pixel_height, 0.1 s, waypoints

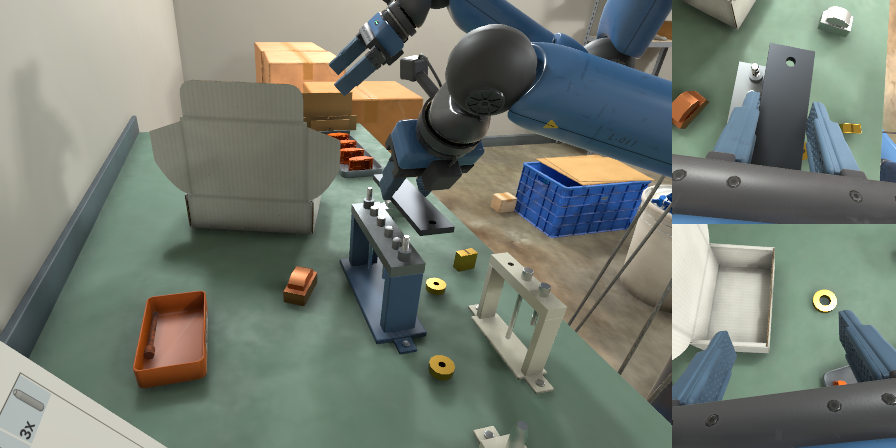R 13 147 839, -72 69 4, -11 -17 98, 94. L 102 234 530, -16 77 62, 97 0 25, 44. Base. Camera 399, 2 49 87, 100 -3 0

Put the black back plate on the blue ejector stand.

R340074252500500499500 L404184169500501501490 B501500500
